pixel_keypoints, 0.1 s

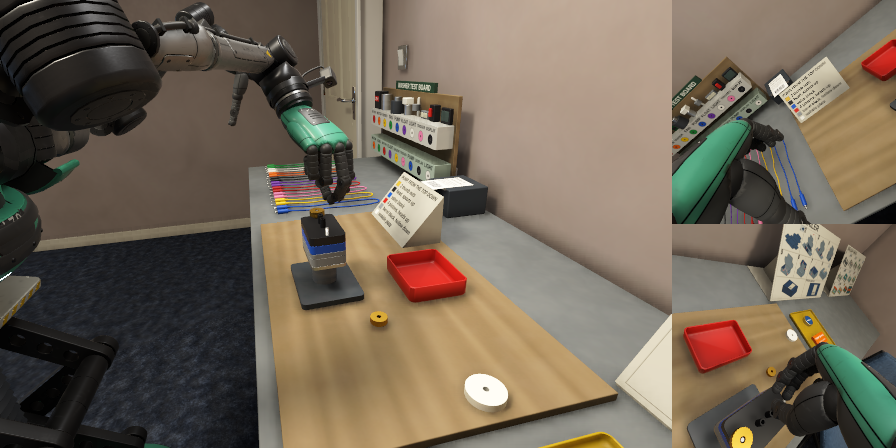R -8 -48 590, 4 92 38, 69 25 -68, 4, tips 15 38 123, 23 57 124, 6 57 124, -10 40 65, -21 39 59. L -167 -231 820, 3 92 39, -98 11 -19, 96, tips 15 12 123, 21 -106 124, 4 -106 125, -12 -107 122, -28 -104 102. Camera 1165, -3 -92 -39

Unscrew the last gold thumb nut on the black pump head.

R478344561477450559487455554t500502500i500499500m501499500l500500500 L417253500
